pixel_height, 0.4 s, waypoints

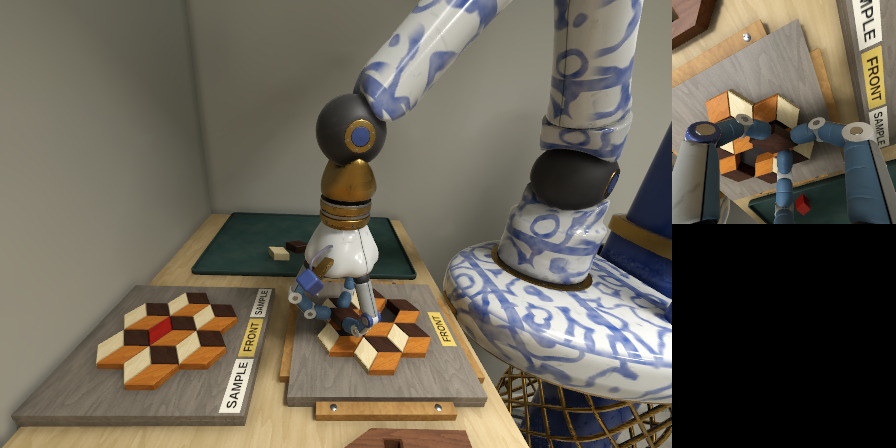R 17 291 332, 0 100 0, -61 0 79, 26, tips 0 -24 133, 15 8 130, -19 12 133. Base. Camera 338, 2 41 91, 100 -5 0

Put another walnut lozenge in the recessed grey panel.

R336319044499500501485t500503498i500500500m503495498 B500500500
